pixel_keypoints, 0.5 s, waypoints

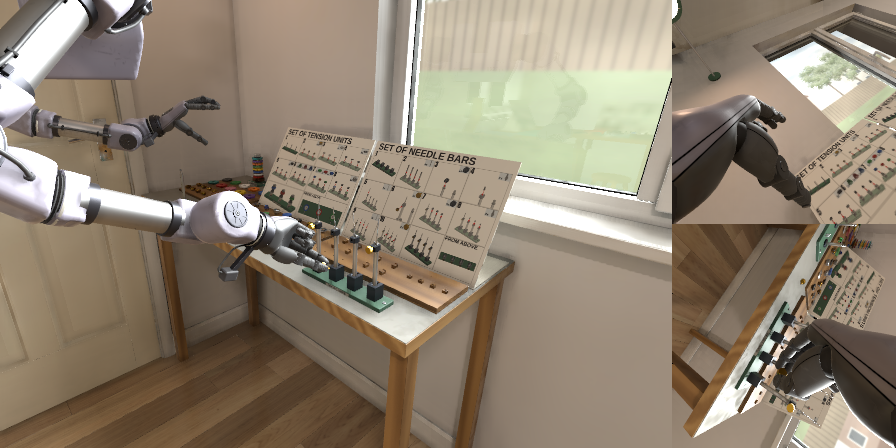R -30 81 739, 87 45 19, -16 -10 98, 7, tips 15 37 124, 22 59 125, 5 59 124, -12 43 56, -28 40 51. L -385 -305 1173, 85 23 48, -41 86 31, 96, tips 15 12 123, 26 -105 124, 5 -106 125, -16 -106 122, -40 -102 103. Base. Camera 434, 1 -94 -35

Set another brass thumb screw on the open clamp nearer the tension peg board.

R423530483484547517481545506t501510497i500495498m500496498r500500500l500500500 L333328500368376500380323500t500500500i500500500m500500500 B500500500
